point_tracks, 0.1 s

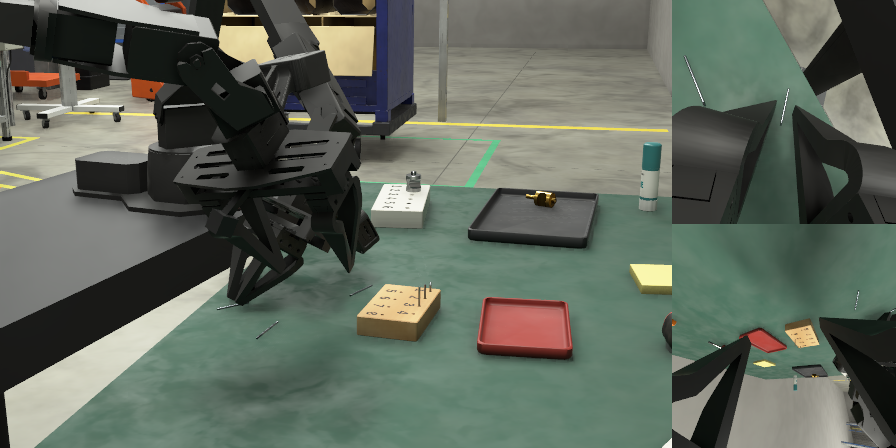R -20 26 779, 40 73 56, -84 4 54, 66. L -98 72 1001, -48 87 -7, -54 -23 81, 17. Camera 1162, -1 -97 -26
0: (245.0, 140.9, 0.712)
1: (355.9, 253.8, 0.755)
2: (268.9, 256.1, 0.802)
10: (296.7, 191.9, 1.009)
11: (233.4, 286.7, 1.016)
12: (249.7, 296.8, 0.986)

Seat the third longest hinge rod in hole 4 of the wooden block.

0: (244.9, 140.7, 0.712)
1: (356.0, 253.5, 0.755)
2: (268.9, 256.0, 0.802)
10: (296.7, 193.6, 1.010)
11: (233.4, 288.3, 1.016)
12: (249.6, 298.4, 0.986)
